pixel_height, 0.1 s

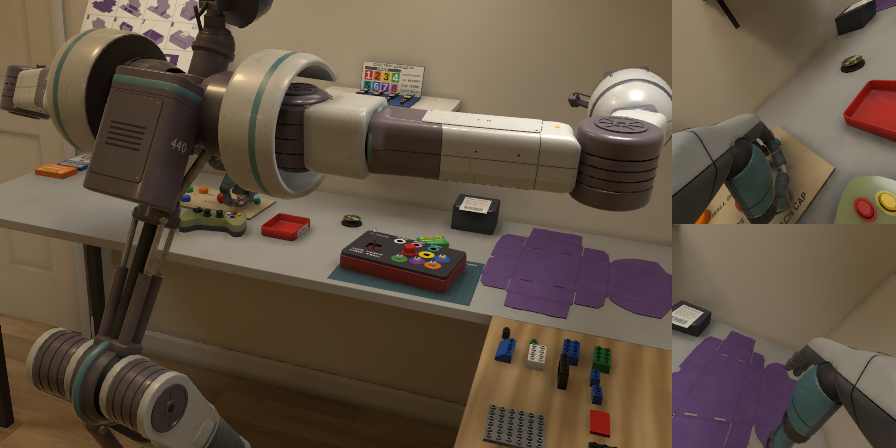R 629 447 1473, -1 100 0, 61 0 79, 119, tips 21 -14 152, 30 130 154, 6 130 155. L -249 711 1943, 0 100 0, -67 0 -74, 1, tips 24 -42 133, 28 -72 135, 9 -54 85. Base. Camera 729, 2 36 93, 100 -5 0

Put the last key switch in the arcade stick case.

R612182282t500500500 L240194051500499500499t501492497i501509496m500500497 B500500500
